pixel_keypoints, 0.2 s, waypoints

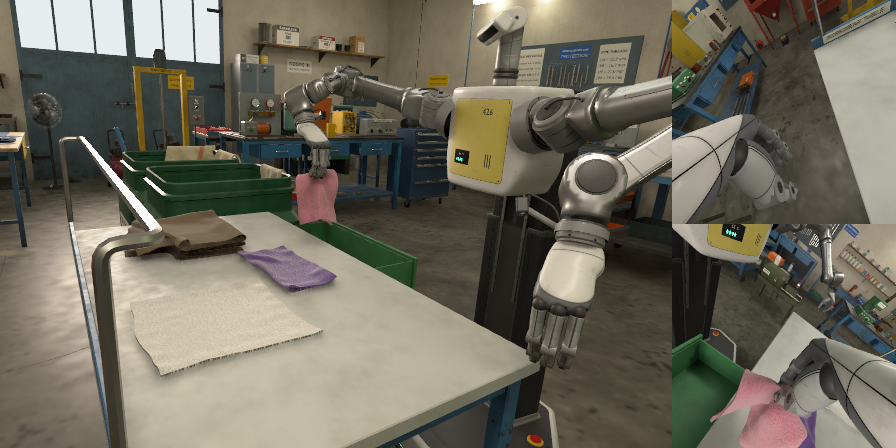R -54 -154 1331, -7 95 31, 54 30 -79, 0, tips 18 48 133, 20 64 136, 5 61 136, -11 55 131. L 294 170 621, 5 91 40, 53 -37 76, 31, tips 15 -27 134, 25 -74 136, 7 -75 136, -11 -75 132. Base. Camera 1236, 4 -96 -26

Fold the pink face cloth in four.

R484363485481423485484425485t503532482i501476489m500488494r500500500 L719567500709664497703693503t500500500i500500500m500501500r500500500 B500500500
